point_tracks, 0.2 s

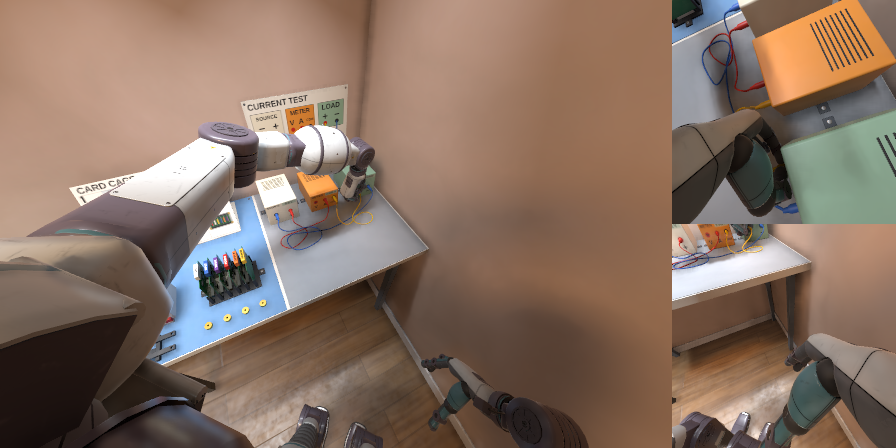R 255 446 599, -54 68 50, 25 -44 86, 119, tips 21 -14 152, 30 130 154, 6 130 154. L 104 -136 1008, 48 18 86, 62 -76 -19, 0, tips 22 -44 133, 28 -68 136, 9 -56 78. Base. Head 19 49. Camera 723, 0 -65 -76
0: (467.9, 374.8, 0.539)
1: (433.8, 421.1, 0.539)
2: (427.7, 364.4, 0.659)
3: (0.021, -0.014, 0.152)
4: (0.030, 0.130, 0.154)
5: (0.006, 0.130, 0.154)
10: (346.5, 183.9, 0.905)
11: (359.6, 190.9, 1.006)
12: (356.8, 194.4, 1.010)
13: (0.022, -0.044, 0.133)
14: (0.028, -0.068, 0.136)
15: (0.009, -0.056, 0.078)
base: (0.000, 0.000, 0.000)
head: (0.323, 0.860)

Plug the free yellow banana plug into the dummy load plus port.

0: (468.0, 374.8, 0.539)
1: (433.9, 421.2, 0.539)
2: (427.8, 364.4, 0.659)
5: (0.006, 0.130, 0.155)
10: (348.9, 187.2, 0.897)
11: (360.9, 192.2, 1.001)
12: (357.9, 195.7, 1.006)
13: (0.020, -0.045, 0.132)
14: (0.027, -0.069, 0.136)
